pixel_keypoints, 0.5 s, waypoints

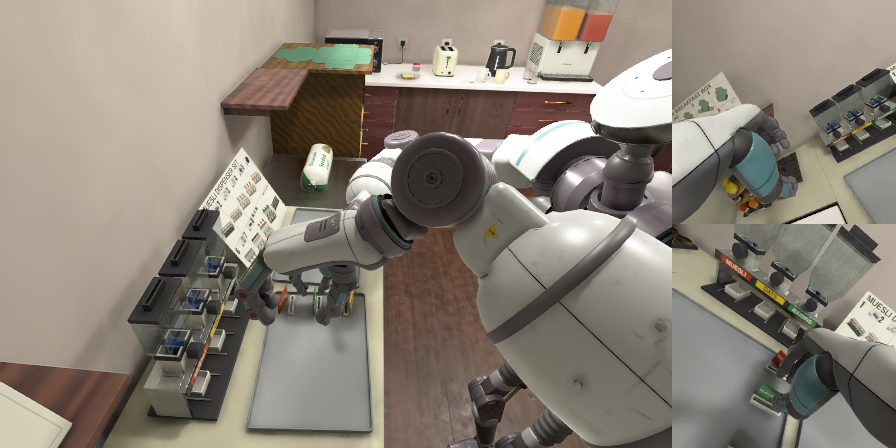R -65 180 1066, -1 80 60, -100 -3 1, 27, tips 22 34 153, 33 82 154, 9 82 155. L -50 108 485, -17 79 59, 99 16 7, 50, tips 21 -23 153, 34 -93 154, 9 -93 154. Base. Camera 867, 1 -81 -59

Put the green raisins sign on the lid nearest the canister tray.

R477559520483606519472605518t500508500i500492500m500491499 L472517503487630502433619502t500500500 B500500500
